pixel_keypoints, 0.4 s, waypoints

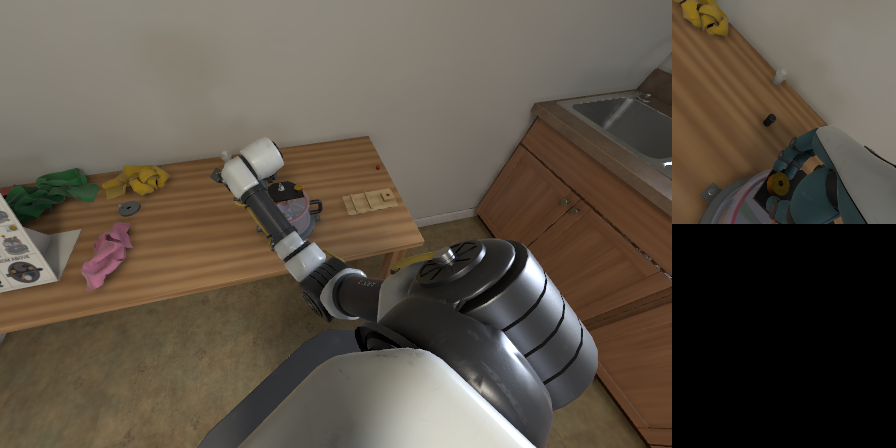R -214 -94 759, 0 61 80, -43 -72 55, 26, tips 14 26 124, 24 68 126, 6 67 125, -10 41 61, -22 40 56. Base. Head -43 53. Camera 690, 0 -61 -80

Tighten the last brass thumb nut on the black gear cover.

R417403500434453513421450487t501500500i500500500m500500500r500500503l500500503 B500500500 E501500
